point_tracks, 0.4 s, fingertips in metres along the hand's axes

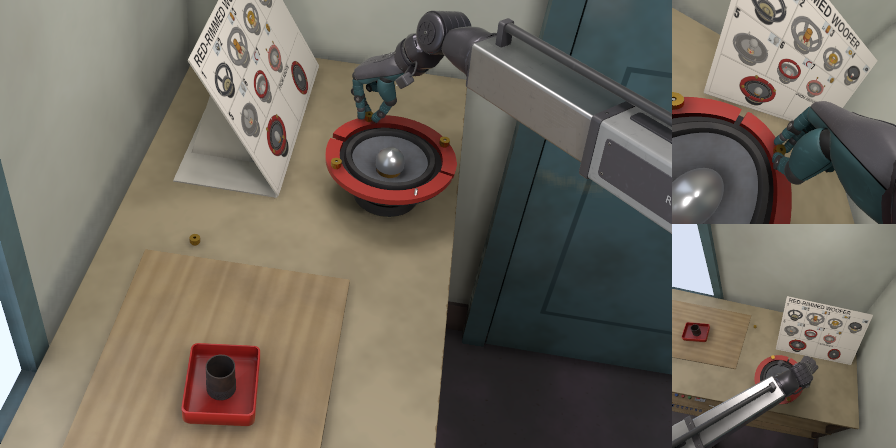R 62 -198 1568, -5 73 69, -82 -42 38, 8, tips 15 36 120, 24 60 122, 6 59 122, -8 29 69, -17 31 59. Base. Camera 1059, 7 -72 -70
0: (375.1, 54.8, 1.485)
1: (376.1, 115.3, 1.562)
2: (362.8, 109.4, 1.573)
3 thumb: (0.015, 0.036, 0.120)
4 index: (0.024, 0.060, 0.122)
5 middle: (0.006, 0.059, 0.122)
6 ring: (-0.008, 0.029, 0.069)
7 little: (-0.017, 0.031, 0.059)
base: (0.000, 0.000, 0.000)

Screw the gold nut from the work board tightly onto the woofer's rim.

0: (374.7, 55.2, 1.484)
1: (369.3, 115.7, 1.560)
2: (368.0, 108.9, 1.575)
3 thumb: (0.018, 0.054, 0.113)
4 index: (0.022, 0.051, 0.120)
5 middle: (0.005, 0.049, 0.118)
6 ring: (-0.008, 0.028, 0.065)
7 little: (-0.017, 0.031, 0.057)
